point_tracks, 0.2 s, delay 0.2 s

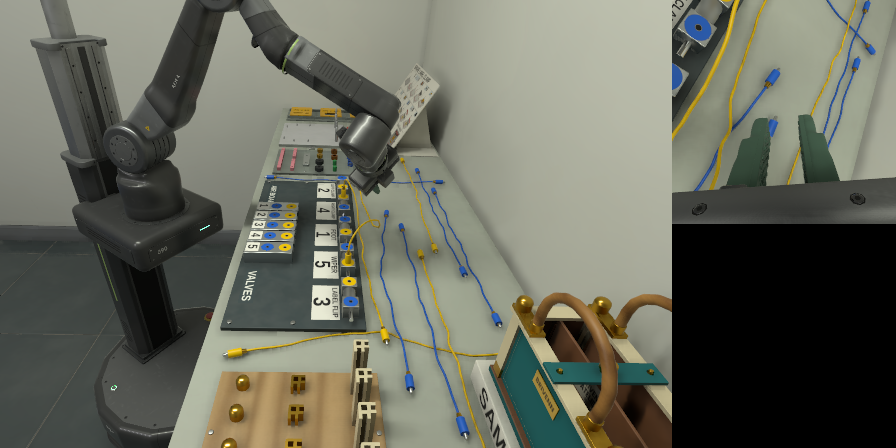R 105 -96 954, 24 26 94, 67 -74 4, 21. Camera 570, 4 -85 -53
0: (371.4, 162.9, 0.842)
1: (373.3, 189.5, 0.954)
2: (384.8, 176.8, 0.955)

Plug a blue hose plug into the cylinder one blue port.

0: (385.3, 178.3, 0.906)
1: (377.5, 195.7, 1.023)
2: (393.7, 194.0, 1.019)
